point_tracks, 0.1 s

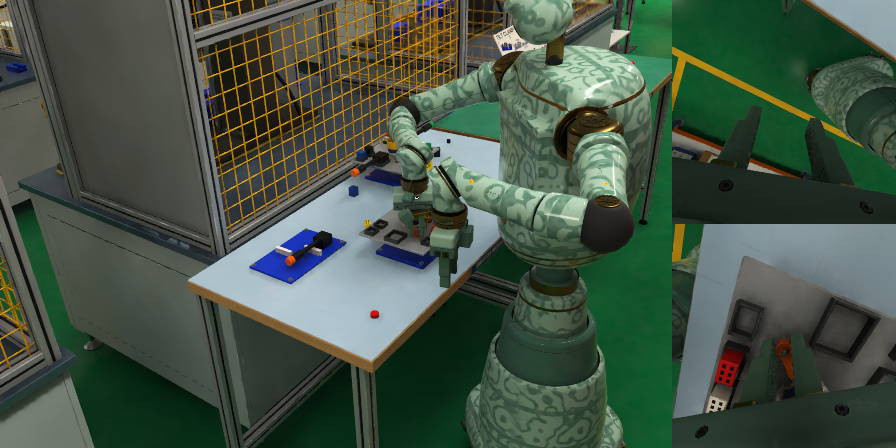R 206 19 1780, 8 89 45, -100 4 9, 15. L 227 101 1393, 7 87 49, 38 -47 79, 43. Base. Camera 990, -7 -87 -49
0: (414.1, 187.9, 1.726)
1: (422.0, 230.2, 1.778)
2: (408.4, 230.7, 1.781)
10: (448.1, 221.4, 1.335)
11: (451.4, 265.2, 1.418)
12: (443.5, 281.8, 1.368)
base: (0.000, 0.000, 0.000)

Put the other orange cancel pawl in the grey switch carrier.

0: (414.1, 189.2, 1.725)
1: (419.0, 231.2, 1.780)
2: (411.2, 231.5, 1.782)
10: (448.1, 221.2, 1.335)
11: (451.3, 265.1, 1.418)
12: (443.4, 281.7, 1.368)
